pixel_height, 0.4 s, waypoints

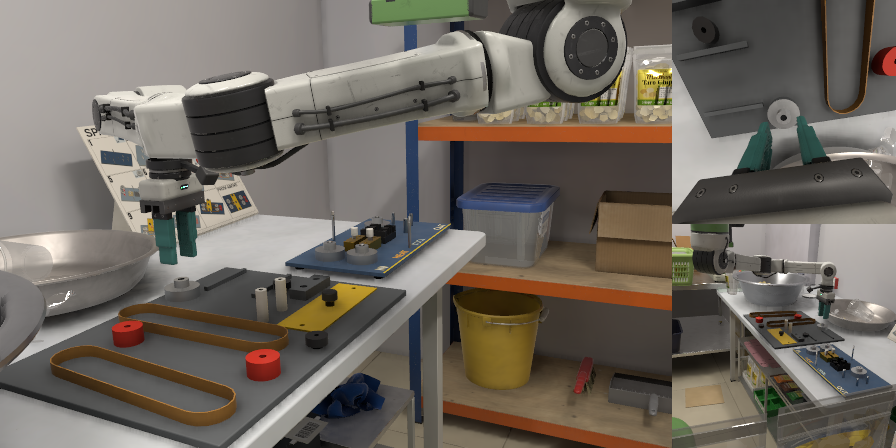R -263 264 975, 0 100 0, -46 0 -89, 36. Base. Camera 348, -1 23 97, 100 4 0

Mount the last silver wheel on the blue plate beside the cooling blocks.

R180276042500500500500
